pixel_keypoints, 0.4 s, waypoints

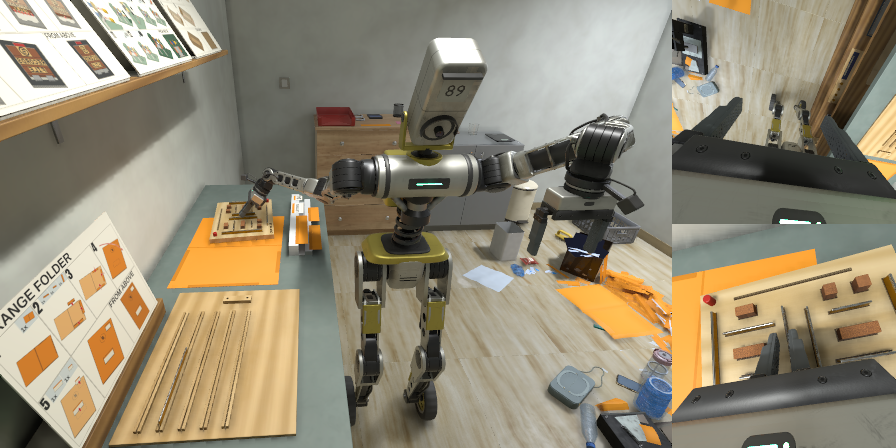R -400 -47 1549, -64 72 25, -19 -47 86, 15. L 448 46 719, -2 88 48, -100 3 -9, 110. Base. Camera 1603, 2 -88 -48

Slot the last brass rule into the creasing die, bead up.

R418453440401492432400486433 L744450500
